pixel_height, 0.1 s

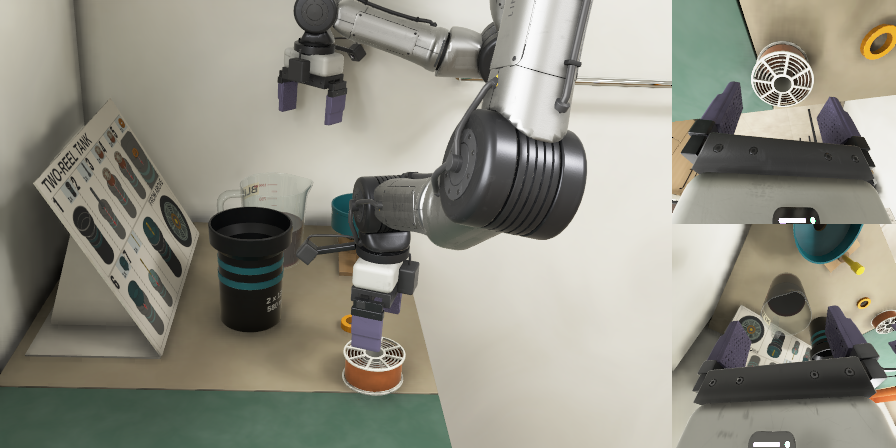R -29 370 1330, -4 100 0, 79 2 -62, 94. L 81 546 916, 0 100 0, 31 0 95, 94. Base. Camera 637, 2 40 91, 100 -4 0

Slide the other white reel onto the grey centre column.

L376324085 B500500500
